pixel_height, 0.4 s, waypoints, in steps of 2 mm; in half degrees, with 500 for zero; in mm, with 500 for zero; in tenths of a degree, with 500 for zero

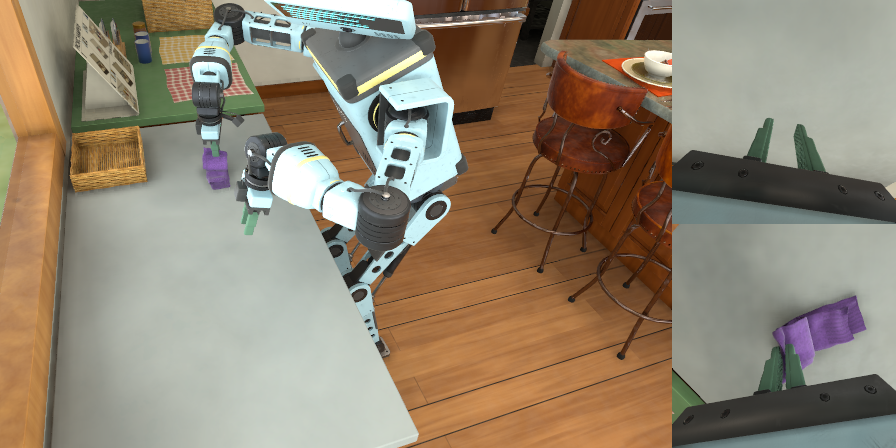R -324 878 1336, 0 99 16, 8 16 -98, 6. L -166 801 910, -24 97 -8, 30 0 -95, 30. Base. Camera 1741, 4 65 76, 100 -5 0

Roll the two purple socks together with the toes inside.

R215151434508500501499 L246224470 B500500500
